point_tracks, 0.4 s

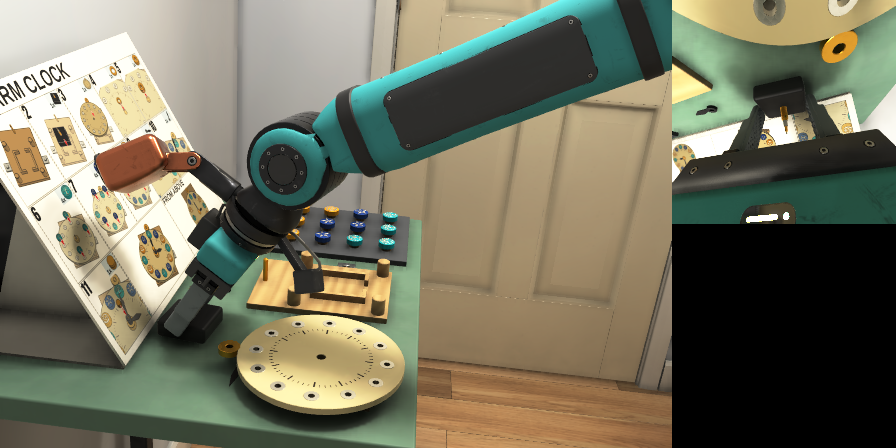R -161 93 817, -57 70 44, -24 36 -90, 55. Camera 439, 6 -92 -39
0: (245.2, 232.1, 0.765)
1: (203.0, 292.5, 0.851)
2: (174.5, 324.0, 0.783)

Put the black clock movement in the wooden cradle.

0: (293.8, 190.3, 0.779)
1: (246.3, 256.1, 0.860)
2: (227.5, 281.6, 0.802)
